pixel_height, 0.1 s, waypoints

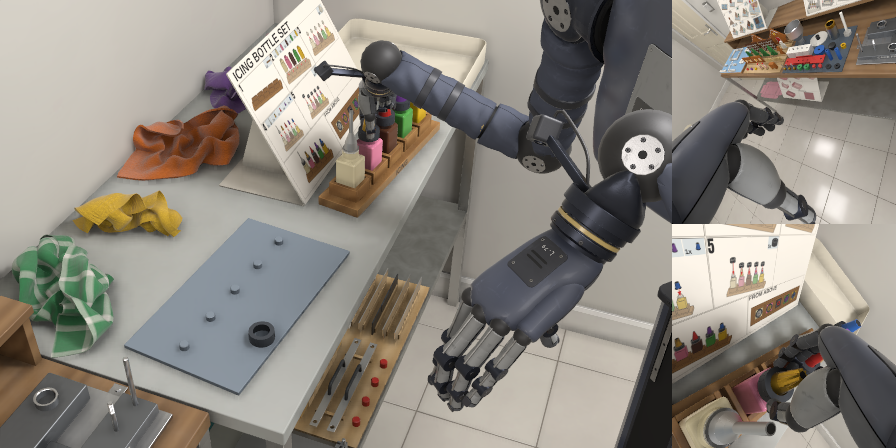R 64 868 1423, 0 100 0, 0 0 100, 34, tips 13 21 124, 24 70 125, 6 71 126, -10 43 56, -22 42 51. L 144 561 523, 0 100 0, 90 0 44, 96, tips 15 12 123, 21 -106 124, 4 -106 125, -13 -107 122, -28 -104 102. Camera 997, 0 62 79, 100 0 0

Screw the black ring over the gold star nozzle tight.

R369126130500500500486t499500500i501500500m500501500r500500500l501499501 L496356437
